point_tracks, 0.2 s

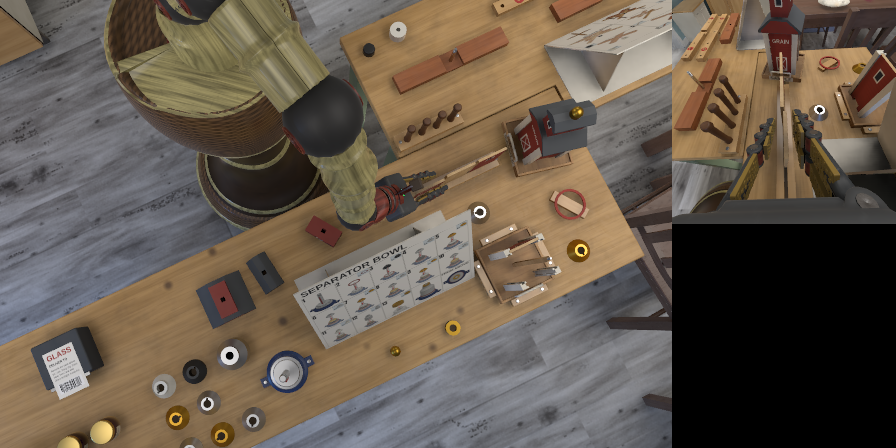R 227 -94 1381, 67 -24 70, 43 90 -10, 28. Base. Camera 1511, 0 -12 -99
0: (401.3, 193.5, 1.297)
1: (426.8, 174.0, 1.383)
2: (435.9, 192.1, 1.378)
base: (0.000, 0.000, 0.000)

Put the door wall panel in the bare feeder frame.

0: (400.4, 192.9, 1.303)
1: (428.5, 179.1, 1.389)
2: (432.3, 186.7, 1.387)
